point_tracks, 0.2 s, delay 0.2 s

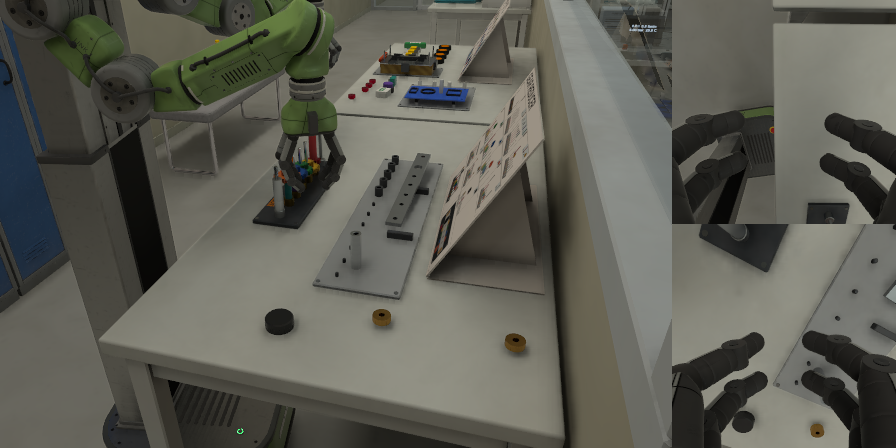R -43 -79 966, 2 87 50, 98 -11 16, 29, tips 18 -23 146, 18 23 147, -18 22 146, -18 -22 146. L -58 -445 1555, 2 87 49, 95 13 -28, 59, tips 18 38 138, 18 -37 138, -18 -38 138, -18 38 138. Base. Camera 544, -3 -87 -49
0: (307.7, 112.5, 0.906)
1: (296.9, 179.5, 0.962)
2: (324.4, 176.7, 0.970)
3: (0.018, -0.023, 0.146)
4: (0.018, 0.023, 0.147)
5: (-0.018, 0.022, 0.146)
6: (-0.018, -0.022, 0.146)
10: (312.8, 22.7, 1.497)
11: (327.7, 67.6, 1.545)
12: (301.7, 66.3, 1.566)
13: (0.018, 0.038, 0.138)
14: (0.018, -0.037, 0.138)
15: (-0.018, -0.038, 0.138)
16: (-0.018, 0.038, 0.138)
base: (0.000, 0.000, 0.000)

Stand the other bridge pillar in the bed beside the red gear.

0: (342.5, 142.0, 0.861)
1: (330.1, 212.0, 0.912)
2: (357.2, 206.4, 0.928)
4: (0.018, 0.022, 0.147)
10: (313.1, 22.8, 1.496)
11: (328.0, 67.7, 1.544)
12: (302.0, 66.3, 1.566)
14: (0.018, -0.038, 0.138)
